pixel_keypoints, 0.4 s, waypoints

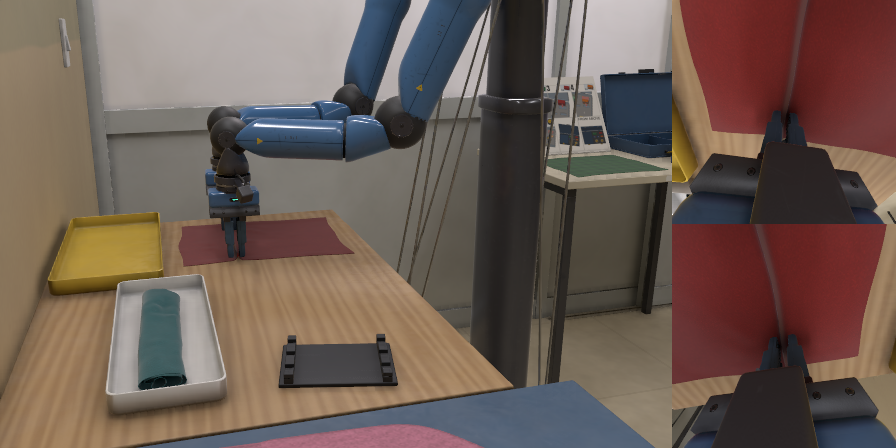R -238 -1 1521, 0 96 28, -98 6 -20, 14. L -197 51 1342, 1 96 27, 98 -7 20, 11. Base. Camera 434, -1 -96 -28

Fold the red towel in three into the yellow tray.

R391422502400499501388501502 L397450499407538499394540499 B500500500
